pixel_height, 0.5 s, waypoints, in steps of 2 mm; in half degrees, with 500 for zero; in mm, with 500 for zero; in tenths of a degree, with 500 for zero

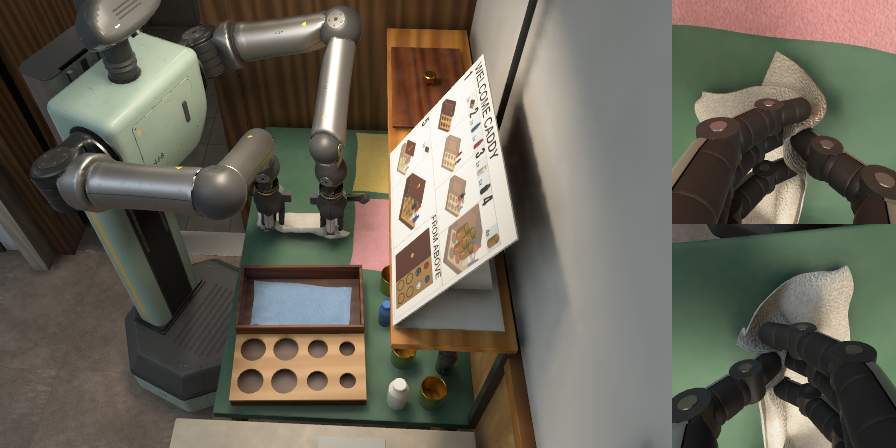R -172 1207 971, 0 99 11, 6 -11 99, 0, tips 0 -11 143, 23 -6 142, 0 7 148, -23 -2 144. L -14 1210 958, 0 100 10, -5 10 -99, 0, tips 0 14 143, 23 8 143, 0 -4 148, -23 7 143. Base. Camera 2065, 0 78 62, 100 0 0

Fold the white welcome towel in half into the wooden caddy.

R271232423493500500500t500513494i500500500m500487495r500497499 L330236422493500500500t500489495i500501500m500512494r500501500 B500500500
